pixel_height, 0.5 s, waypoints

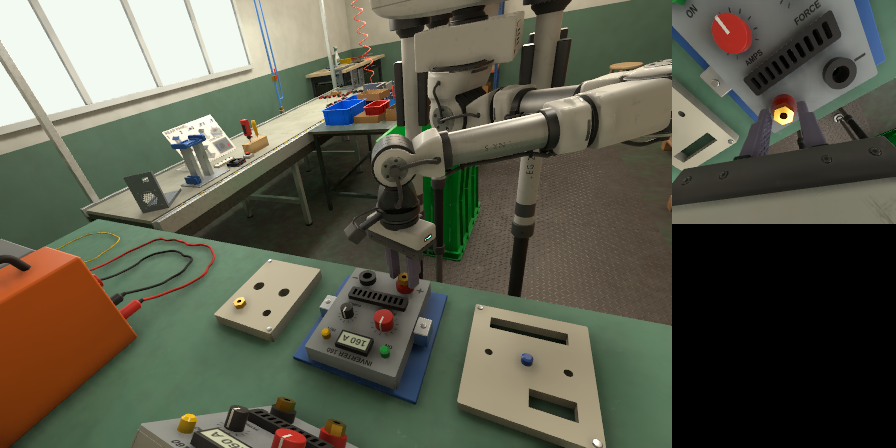R 57 397 455, 0 100 0, -65 0 76, 33. Camera 468, -9 50 86, 98 17 0

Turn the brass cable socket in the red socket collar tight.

R403275071500373500500
